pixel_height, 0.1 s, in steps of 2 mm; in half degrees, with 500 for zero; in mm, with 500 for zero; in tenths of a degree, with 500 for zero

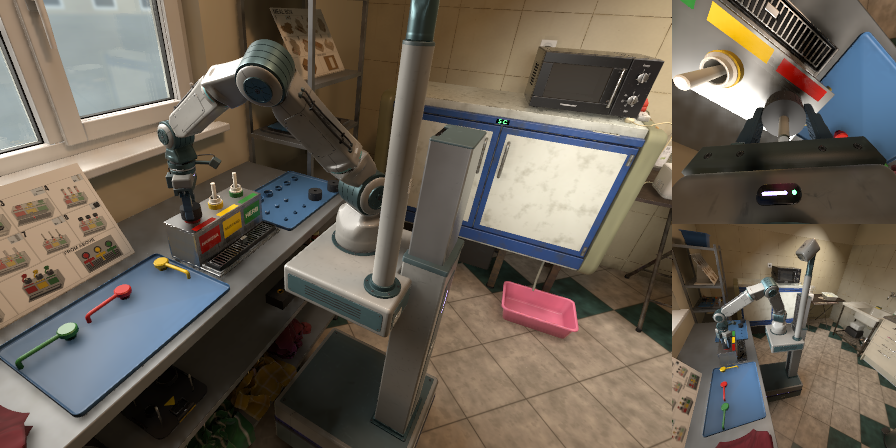R -395 519 892, 0 100 0, 23 0 -97, 55. Base. Camera 1483, 2 52 85, 100 -5 0

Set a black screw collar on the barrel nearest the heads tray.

R190210481500533500490 B500500500
